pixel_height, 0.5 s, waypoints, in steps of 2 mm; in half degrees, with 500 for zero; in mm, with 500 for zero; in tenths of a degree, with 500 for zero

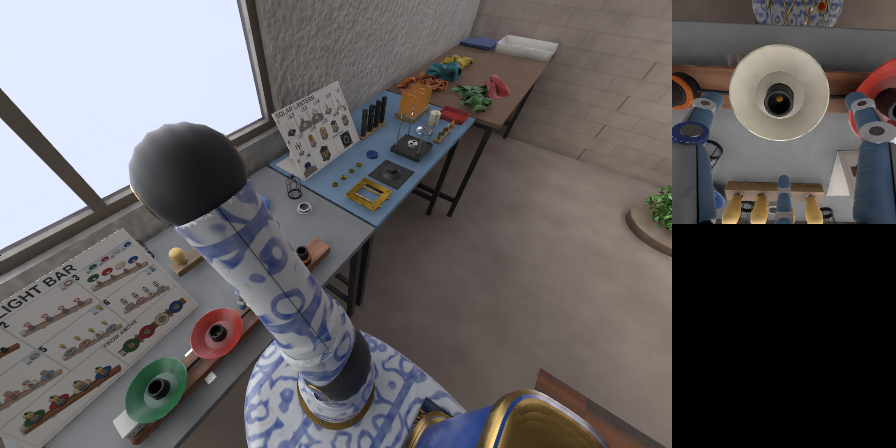R -235 668 378, -1 100 1, -92 0 -40, 142, tips 0 -82 146, 71 41 147, -71 41 146. Base. Camera 1601, 0 76 65, 100 0 0

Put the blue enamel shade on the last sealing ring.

R252277466i500500500m501500500 B575513499
